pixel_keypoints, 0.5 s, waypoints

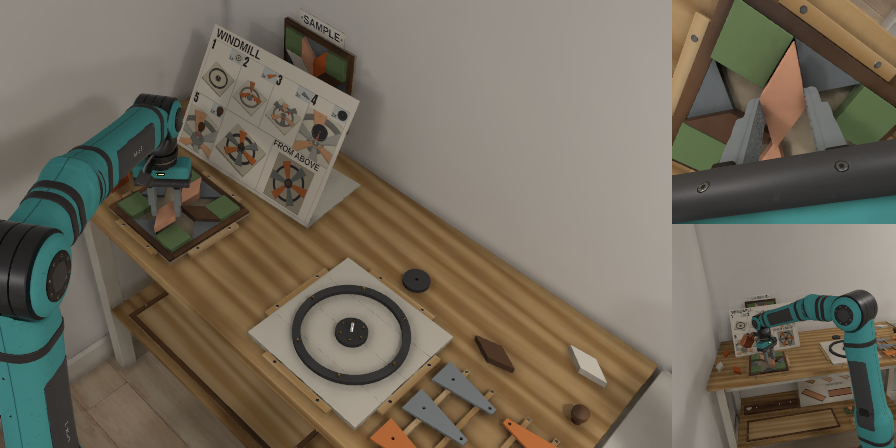R -359 -31 1576, -6 79 61, -100 -3 -6, 37. Camera 1176, 7 -70 -71

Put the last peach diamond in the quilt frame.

R327416509343486509320485509
